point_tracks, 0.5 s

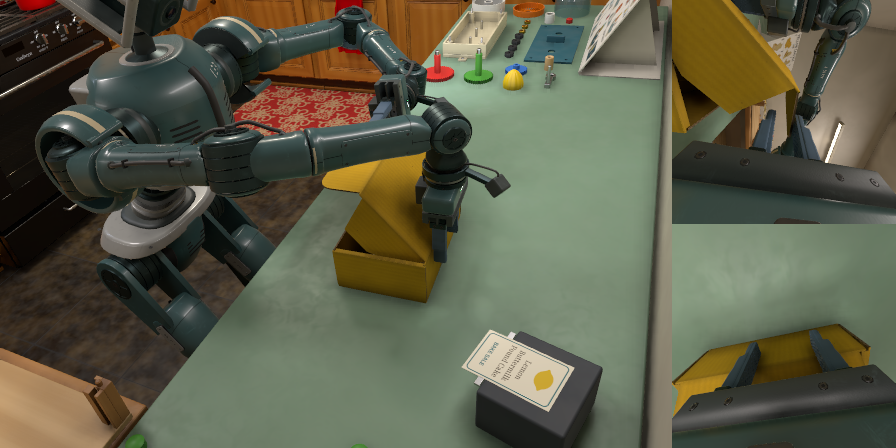R 183 26 941, 13 79 60, -38 60 -71, 69. L 74 -167 1015, -38 60 -70, -21 -80 -56, 24. Base. Camera 675, -12 -79 -61
0: (444.7, 178.6, 0.869)
1: (451.5, 222.6, 0.973)
2: (438.7, 256.1, 0.910)
10: (396.8, 100.0, 1.099)
11: (374.2, 118.8, 1.002)
12: (378.4, 140.6, 1.027)
base: (0.000, 0.000, 0.000)

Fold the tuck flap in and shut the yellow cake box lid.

0: (444.7, 178.8, 0.869)
1: (451.4, 223.0, 0.973)
2: (438.6, 256.4, 0.910)
10: (408.4, 80.3, 1.118)
11: (384.2, 96.8, 1.022)
12: (393.4, 127.0, 1.058)
